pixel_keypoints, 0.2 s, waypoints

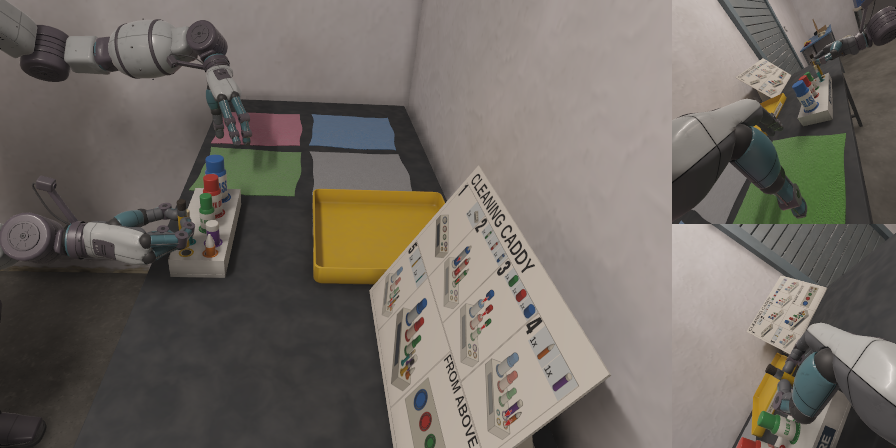R -265 -8 914, 75 -33 58, 66 49 -57, 3, tips 25 40 134, 27 71 135, 9 56 79. L -265 -220 1271, 9 94 34, -52 -25 82, 119, tips 21 14 152, 30 -130 154, 6 -130 154. Base. Camera 611, 6 -84 -54

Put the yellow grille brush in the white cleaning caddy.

R288534506351494503356501506t501504499i501495498m500500500 L385292500384362500403371501 B500500500
